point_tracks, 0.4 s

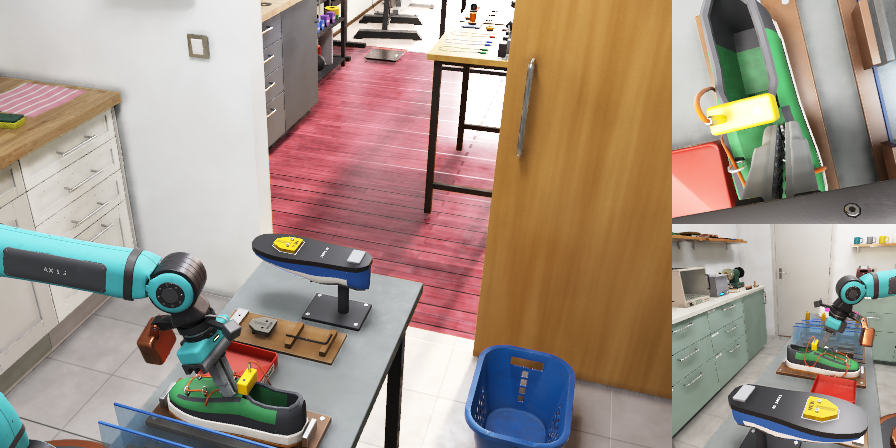R -193 294 1278, 33 87 36, -36 47 -81, 5. Camera 1851, 0 -87 -50
0: (201.0, 331.7, 1.235)
1: (231.0, 381.9, 1.288)
2: (224.4, 390.8, 1.268)

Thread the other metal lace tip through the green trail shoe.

0: (181.9, 333.9, 1.257)
1: (228.8, 379.8, 1.283)
2: (223.2, 387.1, 1.267)
